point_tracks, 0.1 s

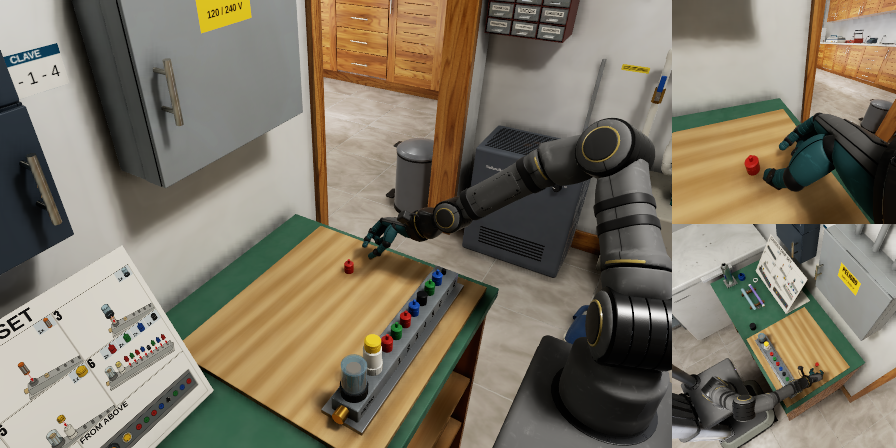R 74 55 1143, -65 71 25, -24 -51 82, 19, tips 13 17 104, 12 62 105, 5 37 62. Base. Camera 1579, -2 -82 -57
0: (405.5, 208.8, 1.112)
1: (370.9, 252.8, 1.127)
2: (365.7, 243.0, 1.159)
3: (0.013, 0.017, 0.104)
4: (0.012, 0.062, 0.105)
5: (0.005, 0.037, 0.062)
base: (0.000, 0.000, 0.000)

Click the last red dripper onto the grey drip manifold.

0: (404.0, 209.7, 1.112)
1: (369.4, 253.7, 1.127)
2: (364.2, 243.8, 1.159)
3: (0.012, 0.017, 0.104)
